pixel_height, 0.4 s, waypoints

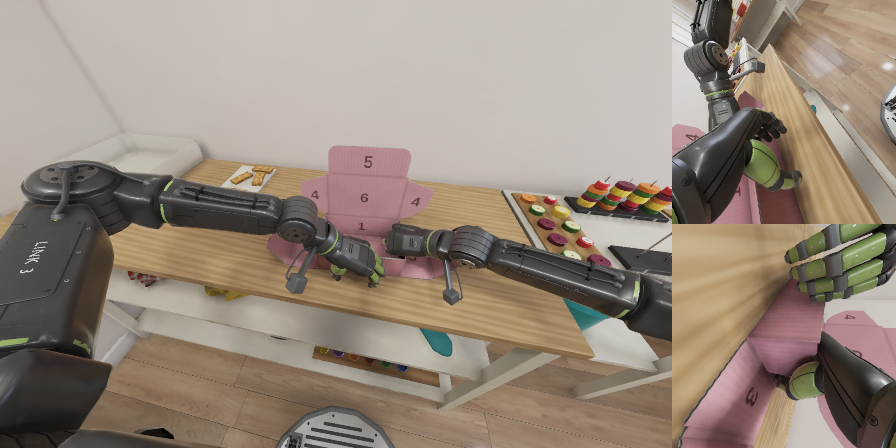R 168 469 417, 10 70 70, -99 2 13, 0, tips 15 40 123, 23 53 125, 7 53 124, -10 43 56, -22 42 51. L 43 450 294, 3 98 21, -99 0 16, 63, tips 15 -8 124, 21 -86 125, 4 -86 125, -13 -86 122, -28 -90 108. Base. Head 8 43. Camera 496, 0 68 73, 100 0 0

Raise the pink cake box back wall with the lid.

R395248007505499480500t502516493i499490495m499495497r500500500l500500500 L353278046500500500499t500500500i500500500m500500501r500500500l501501501 E500500
